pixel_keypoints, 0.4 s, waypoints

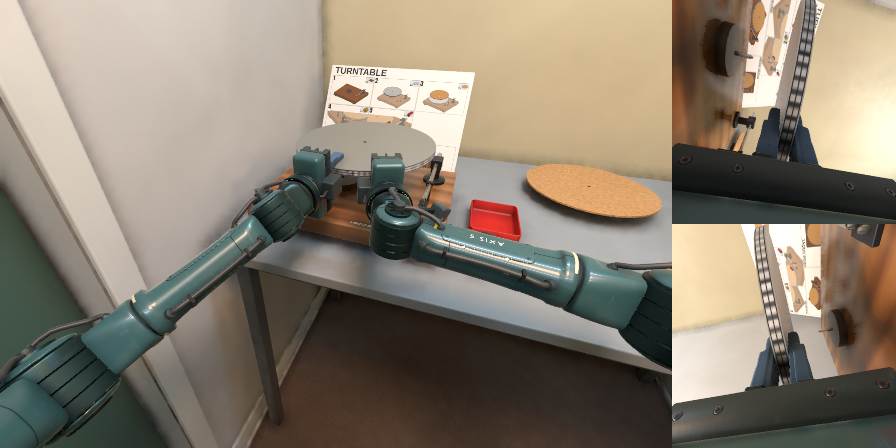R 81 -107 601, 2 -56 83, 2 83 56, 12. L 1 -118 620, 41 -52 75, -2 -83 -56, 12. Base. Head -1 34. Camera 412, 0 -83 -56

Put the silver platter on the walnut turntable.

R509472568516419562516433550 L442453587479411573480425562
